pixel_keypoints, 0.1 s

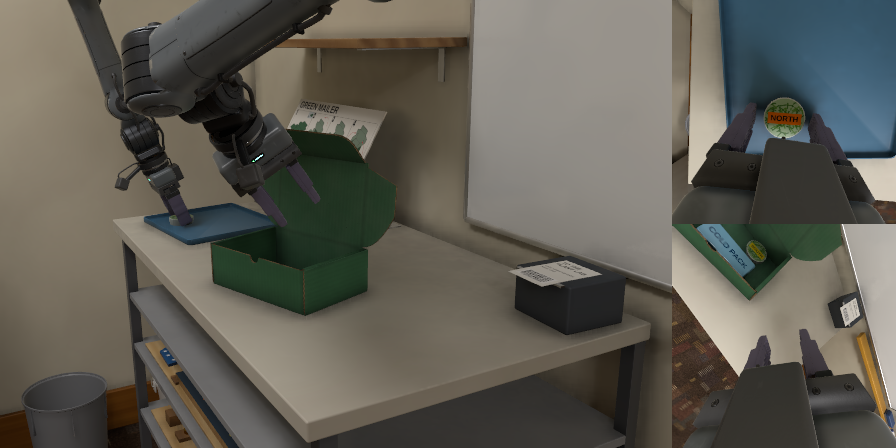R -56 -28 949, 45 61 65, 81 -58 -1, 44. L -367 -21 1660, 34 85 40, 45 23 -86, 76. Base. Camera 422, -1 -97 -25

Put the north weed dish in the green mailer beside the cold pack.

R410376500 L322418500350491502339479498
